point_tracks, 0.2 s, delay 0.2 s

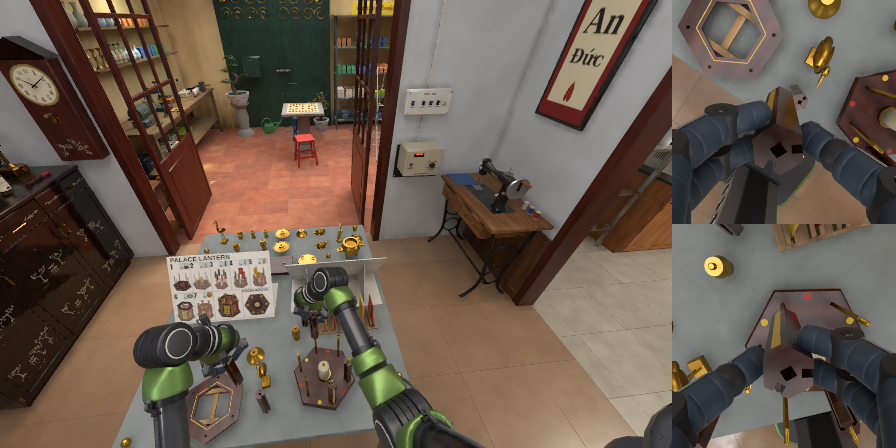R -77 306 863, 4 70 71, 100 2 -7, 18, tips 0 -17 145, 12 16 146, -12 20 146. L -275 348 667, -10 69 72, 80 -37 47, 17, tips 0 16 146, 12 -16 146, -12 -20 146. Base. Head -6 38. Camera 1841, 0 -79 -62
0: (307.6, 297.7, 0.777)
1: (305.9, 315.5, 0.864)
2: (317.4, 315.9, 0.862)
3: (0.000, -0.017, 0.145)
4: (0.012, 0.016, 0.146)
5: (-0.012, 0.020, 0.146)
10: (216.9, 342.2, 0.581)
11: (234.4, 354.8, 0.676)
12: (219.9, 363.8, 0.659)
13: (0.000, 0.016, 0.146)
14: (0.012, -0.016, 0.146)
15: (-0.012, -0.020, 0.146)
base: (0.000, 0.000, 0.000)
head: (-0.110, 0.660)

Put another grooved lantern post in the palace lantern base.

0: (307.6, 299.5, 0.782)
1: (308.2, 317.1, 0.868)
2: (315.1, 317.4, 0.867)
3: (0.000, -0.007, 0.142)
4: (0.012, 0.009, 0.143)
5: (-0.012, 0.006, 0.141)
10: (216.9, 342.1, 0.581)
11: (231.6, 356.5, 0.672)
12: (222.9, 361.9, 0.662)
13: (0.000, 0.009, 0.143)
14: (0.012, -0.014, 0.146)
15: (-0.012, -0.010, 0.143)
